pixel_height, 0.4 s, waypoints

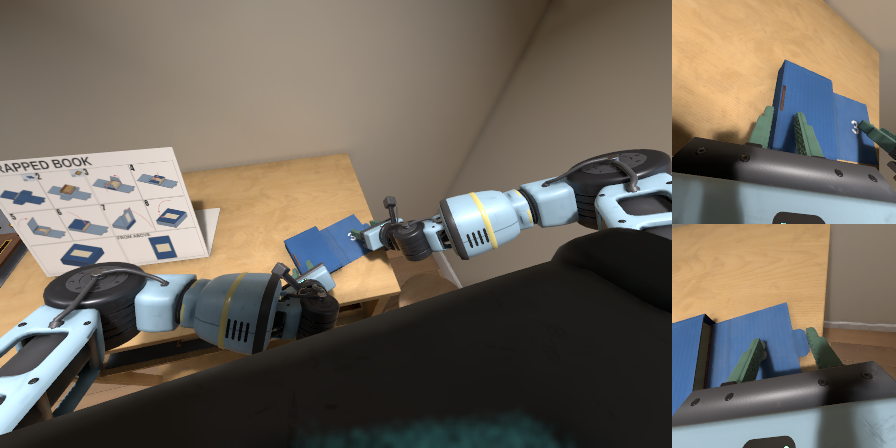R 86 553 408, -42 65 64, 86 5 51, 61. L -87 534 263, -26 61 75, 85 -23 48, 30. Base. Camera 573, 0 79 61, 100 0 0

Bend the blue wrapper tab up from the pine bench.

R364227021499500502499 L302268037499501501499 B500500500
